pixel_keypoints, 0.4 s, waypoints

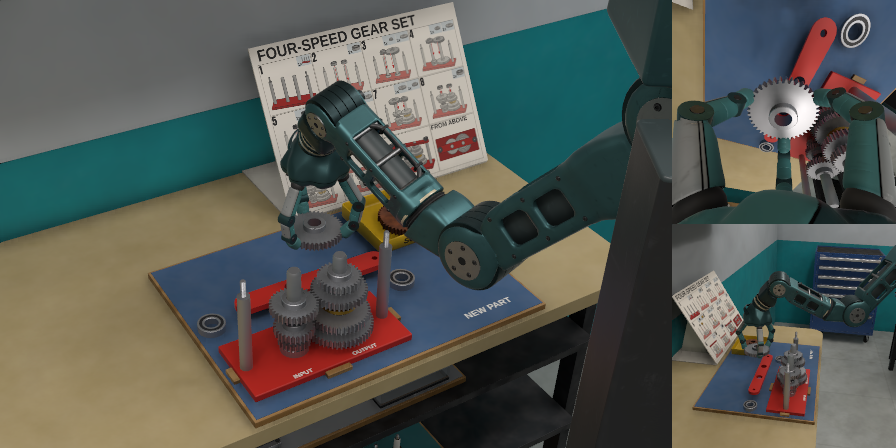R -32 3 1503, -2 81 58, 38 54 -75, 75, tips 0 -47 152, 39 23 152, -39 23 152. Base. Camera 989, 2 -82 -58

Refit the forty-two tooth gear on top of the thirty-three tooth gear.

R466393413456481415476528418t500516496i481487495m519488495 B500500500
